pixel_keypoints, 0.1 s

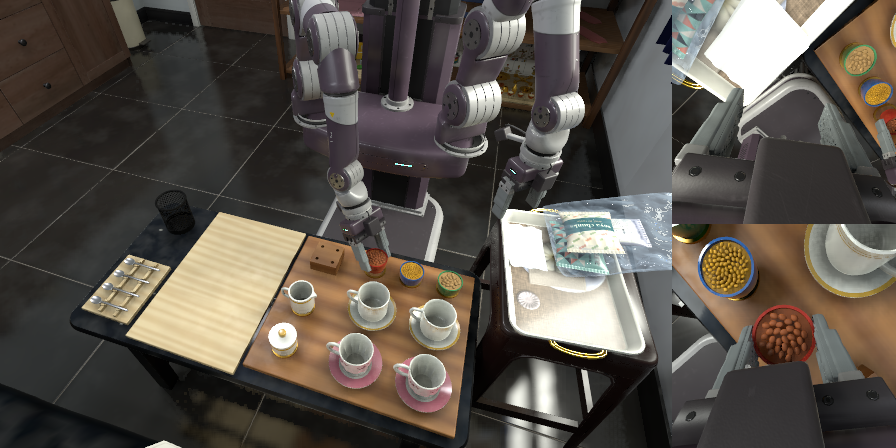R 95 84 966, 33 87 37, -76 48 -45, 56. L 386 -40 854, 1 69 73, -93 27 -24, 78. Base. Camera 822, -1 -69 -73

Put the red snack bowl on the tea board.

R523486502547540500529561505 L697404500659480500696462500 B500500500
